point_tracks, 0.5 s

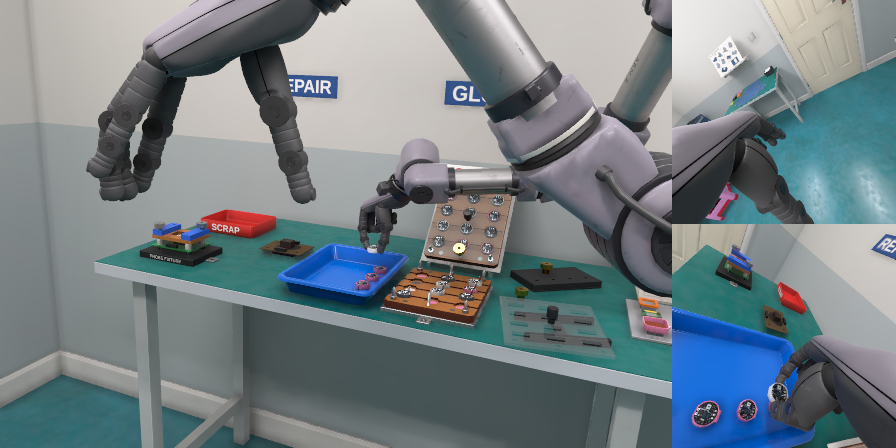R 83 45 1221, -4 97 26, -57 -23 79, 11, tips 14 28 124, 22 64 126, 5 43 68, -11 40 60, -27 38 55. L -82 -29 389, -4 97 25, 100 5 -6, 96, tips 15 12 123, 26 -105 124, 5 -106 125, -16 -106 122, -40 -102 103. Base. Camera 421, 4 -97 -25
0: (376.8, 189.4, 1.190)
1: (378.1, 246.0, 1.209)
2: (369.2, 242.2, 1.233)
3: (0.014, 0.028, 0.124)
4: (0.022, 0.064, 0.126)
5: (0.005, 0.043, 0.068)
6: (-0.011, 0.040, 0.060)
7: (-0.027, 0.038, 0.055)
10: (212.6, -6.1, 0.359)
11: (300.0, 185.1, 0.386)
12: (133.2, 177.0, 0.393)
13: (0.015, 0.012, 0.123)
14: (0.026, -0.105, 0.124)
15: (0.005, -0.106, 0.125)
16: (-0.016, -0.106, 0.122)
17: (-0.040, -0.102, 0.103)
base: (0.000, 0.000, 0.000)

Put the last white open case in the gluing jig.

0: (409.8, 203.5, 1.096)
1: (410.1, 263.8, 1.120)
2: (401.4, 261.5, 1.131)
3: (0.016, 0.039, 0.121)
4: (0.021, 0.053, 0.122)
5: (0.005, 0.044, 0.063)
6: (-0.011, 0.041, 0.057)
7: (-0.027, 0.040, 0.051)
10: (213.3, -6.0, 0.359)
11: (300.6, 185.4, 0.386)
12: (133.7, 177.2, 0.392)
